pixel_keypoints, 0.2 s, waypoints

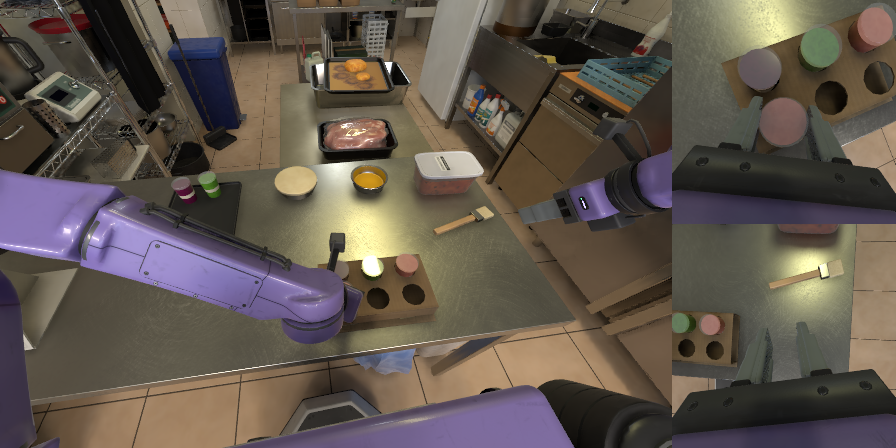R 361 -21 458, -17 18 97, 94 -26 21, 30. L 14 137 518, 21 19 96, 91 32 -26, 49. Base. Head -10 51. Camera 575, 0 -63 -77

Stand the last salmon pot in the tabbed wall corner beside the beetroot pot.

R781451500 L492616540520615534493597530 B500500500
